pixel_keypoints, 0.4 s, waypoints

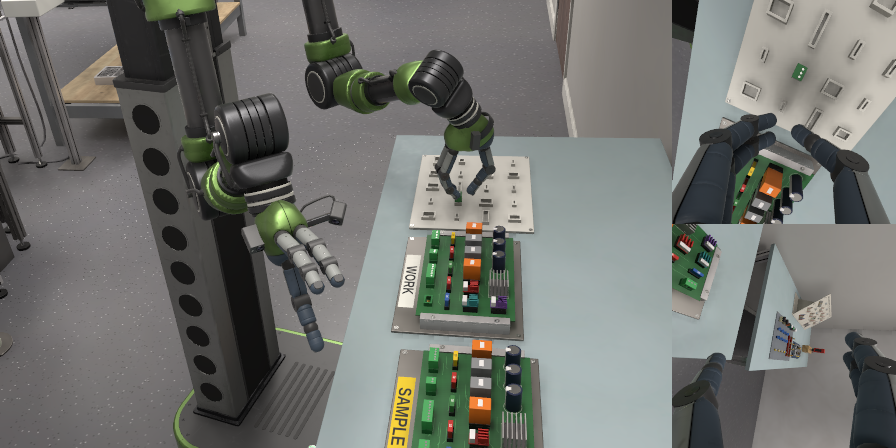R -19 98 825, 40 77 -49, 9 -57 -82, 126, tips 0 -75 146, 12 74 147, -12 74 147. L 241 -69 1383, 0 83 55, 99 -9 13, 16, tips 0 17 146, 12 -16 146, -12 -16 147. Base. Camera 787, -8 -84 -54

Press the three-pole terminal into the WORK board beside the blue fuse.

R444505500478670500487578500i500500500m500500500 L628356546632436546613440543t500500500i500499500m500500500 B500500500
